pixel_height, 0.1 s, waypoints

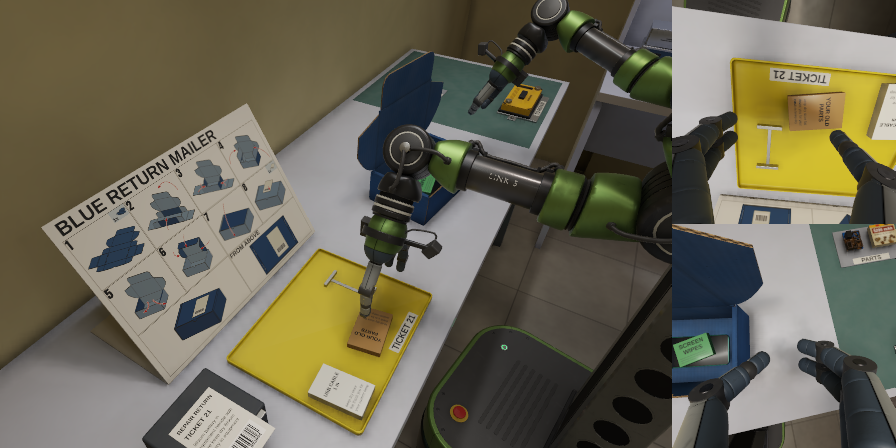R 354 511 1026, -30 91 30, 60 -6 79, 30, tips 0 -24 145, 12 23 146, -12 23 146. L 83 588 512, 1 100 1, -49 1 -87, 102, tips 0 60 146, 12 -58 147, -12 -59 147. Base. Camera 667, 1 66 75, 100 -1 0

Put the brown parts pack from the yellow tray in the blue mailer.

R477104155500500500499t500501499i500500500m500500500 L373309064499482501501t500499500i500500500m500500500 B500500500
